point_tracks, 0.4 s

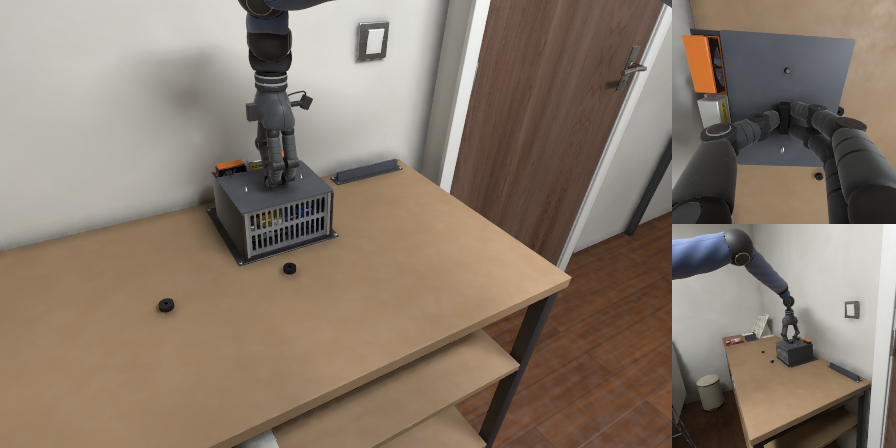R -127 -104 929, -4 83 55, 49 50 -72, 11, tips 0 -17 176, 15 17 178, -15 17 178. Base. Camera 1388, 4 -83 -56
0: (271.4, 117.0, 0.863)
1: (270.5, 169.9, 0.940)
2: (276.3, 176.1, 0.918)
3: (0.000, -0.017, 0.176)
4: (0.015, 0.017, 0.178)
5: (-0.015, 0.017, 0.178)
base: (0.000, 0.000, 0.000)

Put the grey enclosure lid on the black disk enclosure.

0: (271.4, 109.6, 0.855)
1: (268.9, 162.1, 0.937)
2: (277.7, 171.3, 0.904)
3: (0.000, -0.026, 0.176)
4: (0.015, 0.026, 0.178)
5: (-0.015, 0.026, 0.178)
